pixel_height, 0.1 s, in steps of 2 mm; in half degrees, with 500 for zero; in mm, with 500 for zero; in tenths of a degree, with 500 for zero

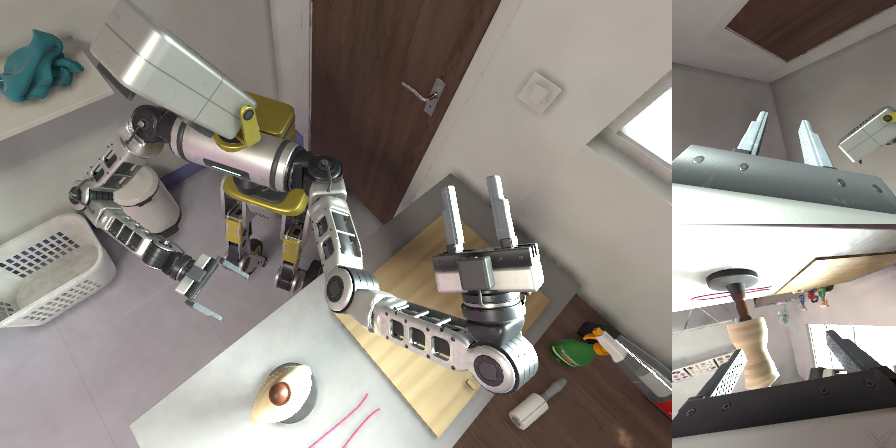R -206 848 217, 88 21 -43, 43 0 90, 110. L 192 324 218, -19 -40 90, -69 70 16, 44. Base. Camera 1827, 7 89 45, 100 -8 0

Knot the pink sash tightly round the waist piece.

R230294490 L420260739541480455500
